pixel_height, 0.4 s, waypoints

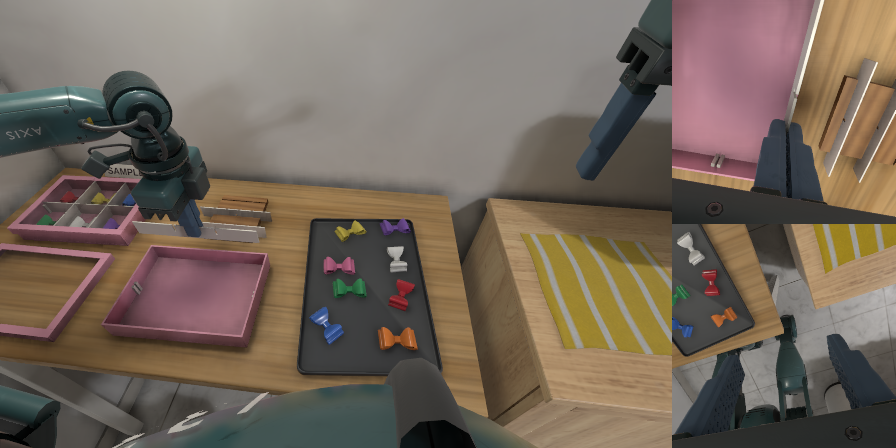R 252 161 218, 0 100 0, 98 0 -21, 68. L -230 386 362, 0 100 1, 10 -1 99, 1. Base. Head 12 46. Camera 491, 0 72 69, 100 0 0

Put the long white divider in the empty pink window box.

R643167330500500500500 L175260097499501500499 B500500500
